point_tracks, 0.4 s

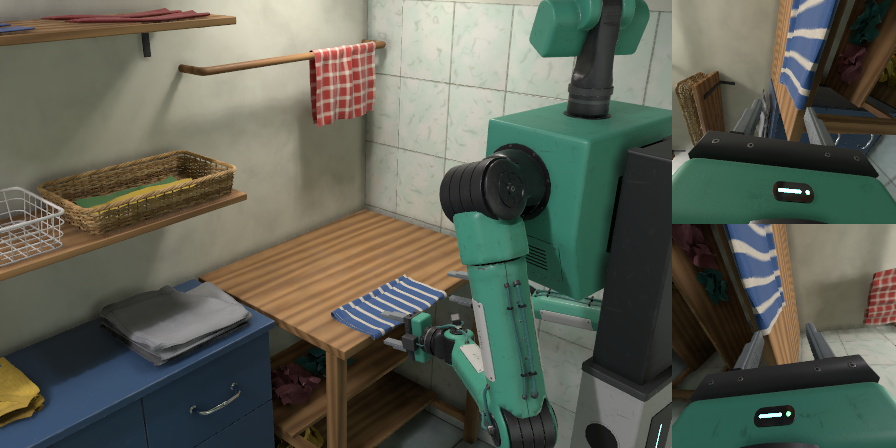R 329 174 1814, -72 -11 69, -11 -96 -27, 63. L 130 260 1619, -72 -10 69, 13 95 27, 63. Base. Camera 894, 0 -92 -38
0: (490.5, 293.2, 1.732)
1: (453.5, 299.0, 1.825)
2: (451.7, 271.5, 1.803)
10: (426.6, 337.9, 1.536)
11: (389.0, 342.3, 1.630)
12: (385.6, 312.0, 1.607)
base: (0.000, 0.000, 0.000)

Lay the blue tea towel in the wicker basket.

0: (491.4, 313.6, 1.746)
1: (452.2, 308.2, 1.837)
2: (456.3, 282.9, 1.802)
10: (428.2, 359.6, 1.552)
11: (387.8, 351.6, 1.642)
12: (390.4, 324.3, 1.607)
